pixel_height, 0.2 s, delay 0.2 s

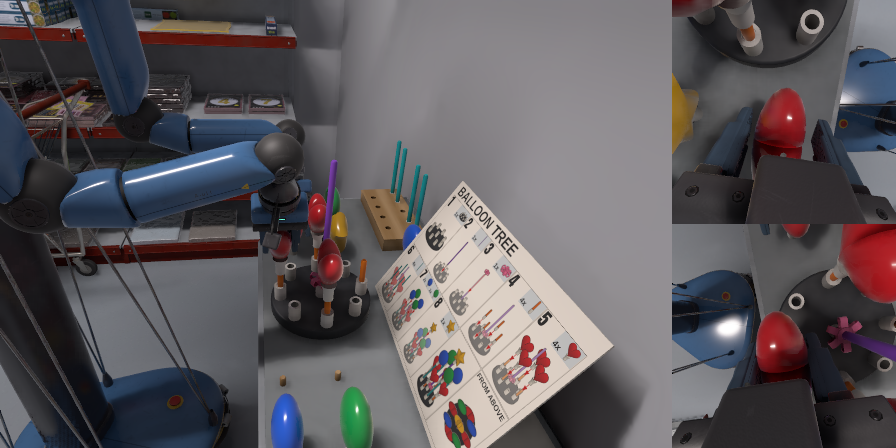R -82 461 656, -5 94 34, 99 -1 16, 44. L -74 545 827, 7 91 -42, -99 0 -16, 63. Base. Camera 622, 3 53 85, 100 -6 0

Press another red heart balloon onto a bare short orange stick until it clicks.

R279243162500500501493 L292231076500500500500
